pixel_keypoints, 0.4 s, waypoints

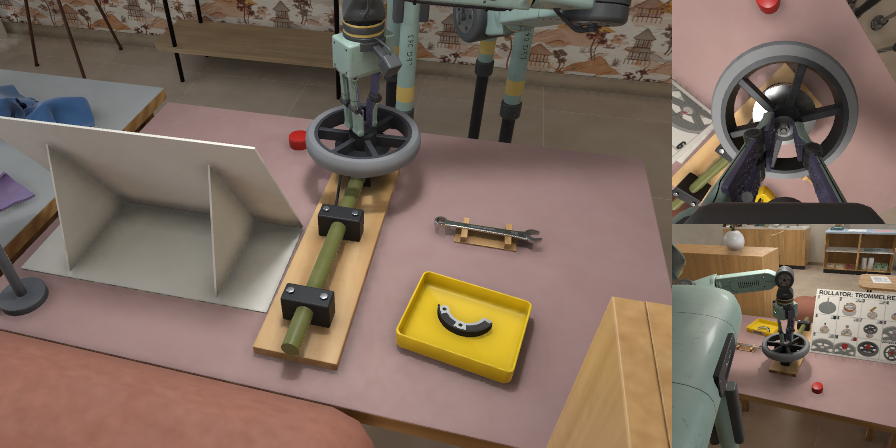R 46 -178 975, 2 75 66, 85 -36 38, 22. Base. Camera 1459, -3 -75 -66

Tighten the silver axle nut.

R526241500523346501528337499 B500500500
